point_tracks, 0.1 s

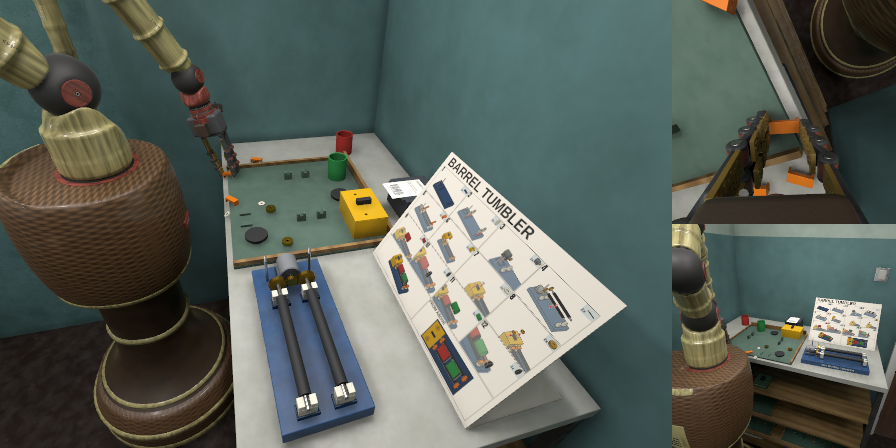R -341 -173 1117, 20 78 59, -97 7 23, 36. Base. Camera 604, 4 -78 -62
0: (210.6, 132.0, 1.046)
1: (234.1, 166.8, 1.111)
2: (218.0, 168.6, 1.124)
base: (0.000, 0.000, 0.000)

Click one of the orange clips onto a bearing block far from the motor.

0: (210.4, 130.3, 1.043)
1: (232.5, 165.5, 1.109)
2: (219.3, 167.0, 1.119)
